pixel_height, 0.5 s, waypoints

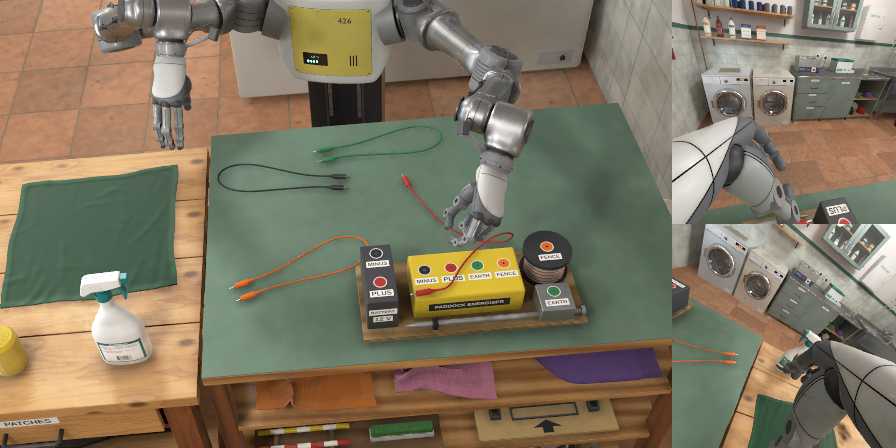R -377 1163 1342, 0 100 0, -14 0 -99, 104, tips 9 -10 133, 25 112 135, 7 113 135, -11 113 131. L 165 1196 1039, -60 79 -11, -18 0 98, 9, tips 17 -33 122, 18 -70 124, 7 -47 80, -11 -43 71. Base. Camera 1459, -3 74 67, 100 4 0

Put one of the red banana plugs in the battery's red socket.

R183123297 L446270150500499500501t500500500i500500500m500500500r500500500 B500500500
